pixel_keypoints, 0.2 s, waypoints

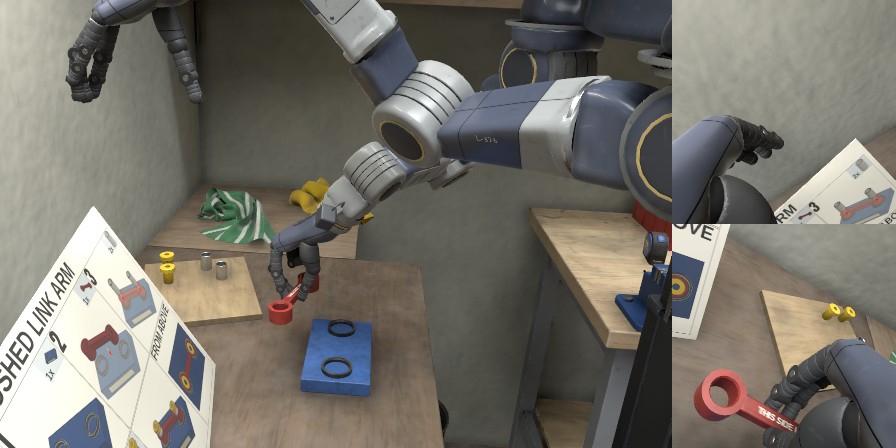R -65 105 948, -5 93 37, -92 -19 36, 8, tips 15 34 125, 25 57 126, 6 59 125, -10 43 56, -22 41 51. L -216 -149 675, -4 93 37, 100 4 -1, 96, tips 15 12 123, 21 -106 124, 4 -106 125, -13 -107 122, -28 -104 102. Base. Camera 1415, 4 -93 -37

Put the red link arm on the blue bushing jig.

R477498483482607487469604481t505524491i496486494m499490495r500499500l500500500 L298135500358304500256297500 B500500500
